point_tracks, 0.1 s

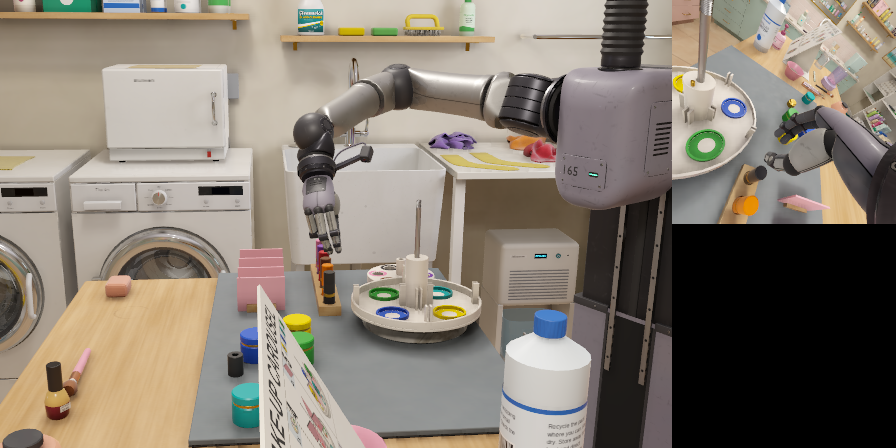R -2 33 1235, 22 95 21, -15 25 -96, 22, tips 13 22 104, 19 56 105, 5 56 105, -8 34 56. Base. Camera 486, 1 -97 -26
0: (317.4, 172.4, 1.210)
1: (335.9, 239.8, 1.255)
2: (332.1, 246.8, 1.215)
3: (0.013, 0.022, 0.104)
4: (0.019, 0.056, 0.105)
5: (0.005, 0.056, 0.105)
6: (-0.008, 0.034, 0.056)
base: (0.000, 0.000, 0.000)

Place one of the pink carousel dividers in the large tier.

0: (283.7, 176.9, 1.221)
1: (292.4, 244.5, 1.269)
2: (290.8, 251.1, 1.232)
3: (0.013, 0.027, 0.103)
4: (0.019, 0.055, 0.104)
5: (0.005, 0.054, 0.104)
6: (-0.008, 0.034, 0.055)
